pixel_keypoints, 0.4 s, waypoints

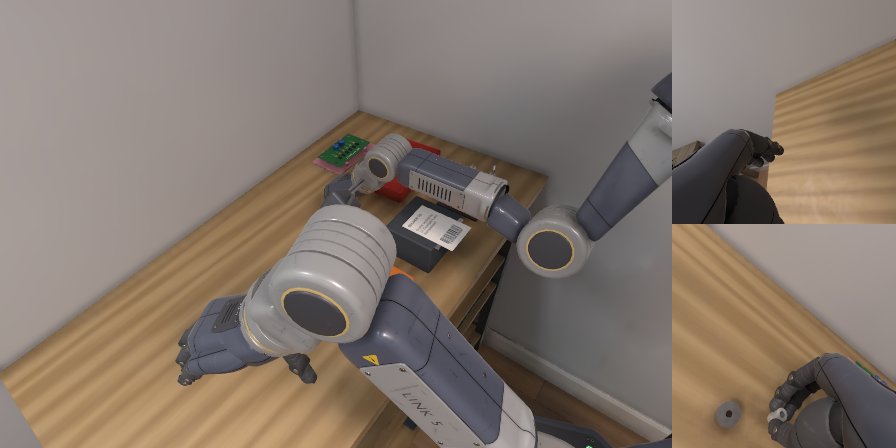R 18 -12 945, 9 70 71, -75 -42 51, 4, tips 16 37 124, 24 57 125, 6 56 125, -10 43 56, -22 41 51. L -87 149 455, 9 70 71, 96 14 -26, 96, tips 15 12 123, 21 -106 124, 4 -106 125, -13 -107 122, -28 -104 102. Base. Camera 697, -9 -70 -71

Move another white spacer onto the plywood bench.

R503437512511500513505494509t499507498i499497499m500495498r500500499l501499501 L390608500 B500500500
